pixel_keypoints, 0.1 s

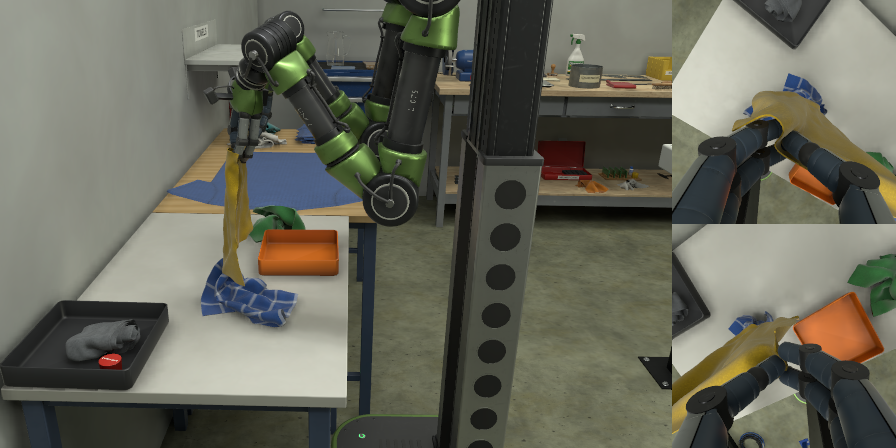R -190 -212 1406, -19 92 36, 42 -25 87, 0, tips 0 -7 145, 12 4 147, -12 2 146. L -192 -137 1217, -18 91 36, -48 -40 78, 0, tips 0 7 145, 12 -4 147, -12 -2 147. Base. Camera 686, 1 -93 -37

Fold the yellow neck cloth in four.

R416287510407366511411364511t500521489i500483491m500484491 L402311511392398510396403510t500477488i500517491m500518490
